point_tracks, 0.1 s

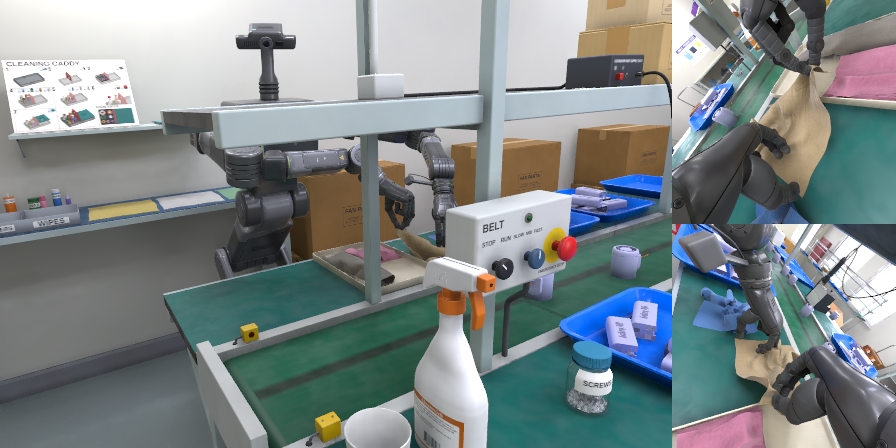R 185 1 1298, 11 96 25, 98 -6 -21, 0, tips 17 34 124, 24 50 125, 8 46 125, -10 43 56, -22 42 51. L 311 49 1379, 5 96 27, 9 -27 96, 42, tips 15 -18 124, 24 -75 125, 6 -75 125, -10 -40 66, -22 -39 59. Base. Camera 461, -5 -96 -27
0: (397.5, 181.4, 1.268)
1: (397.4, 223.6, 1.301)
2: (404.6, 223.2, 1.296)
3: (0.017, 0.034, 0.124)
4: (0.024, 0.050, 0.125)
5: (0.008, 0.046, 0.125)
6: (-0.010, 0.043, 0.056)
7: (-0.022, 0.042, 0.051)
10: (439.7, 200.1, 1.347)
11: (438.1, 236.3, 1.408)
12: (440.8, 242.6, 1.349)
13: (0.015, -0.018, 0.124)
14: (0.024, -0.075, 0.125)
15: (0.006, -0.075, 0.125)
16: (-0.010, -0.040, 0.066)
17: (-0.022, -0.039, 0.059)
base: (0.000, 0.000, 0.000)

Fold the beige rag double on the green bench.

0: (397.5, 181.4, 1.268)
1: (397.4, 223.6, 1.301)
2: (404.5, 223.2, 1.296)
3: (0.016, 0.050, 0.118)
4: (0.022, 0.043, 0.122)
5: (0.005, 0.039, 0.121)
6: (-0.010, 0.044, 0.056)
7: (-0.021, 0.042, 0.051)
10: (439.9, 201.5, 1.348)
11: (438.3, 237.6, 1.410)
12: (441.0, 244.0, 1.351)
15: (0.006, -0.076, 0.125)
16: (-0.010, -0.041, 0.066)
17: (-0.021, -0.040, 0.059)
